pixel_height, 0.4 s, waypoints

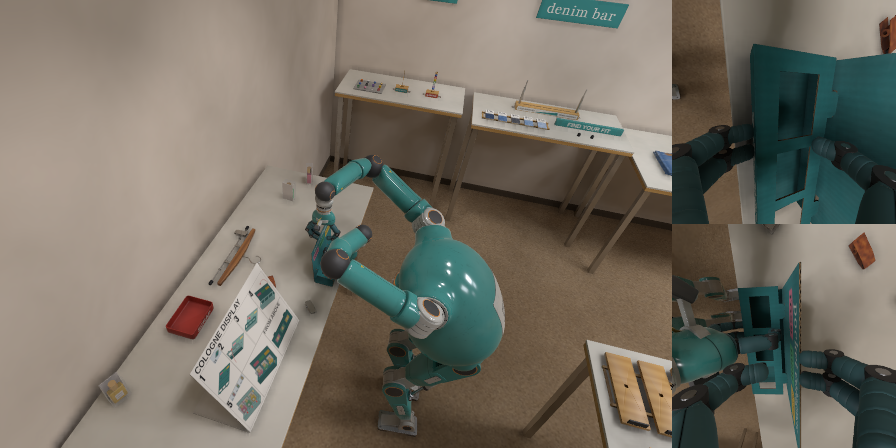R 11 1143 1184, 0 100 0, -96 0 27, 29, tips 0 -24 129, 12 22 130, -12 22 130. L 59 1271 1160, -43 89 12, -86 -45 26, 56, tips 0 37 134, 12 -37 135, -12 -37 135. Base. Camera 1307, 4 67 74, 100 -6 0

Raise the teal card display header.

R322238159500500499502t500500500i500501502m500502502 L331265032500500500498t500500500i500502500m500503500 B500500500
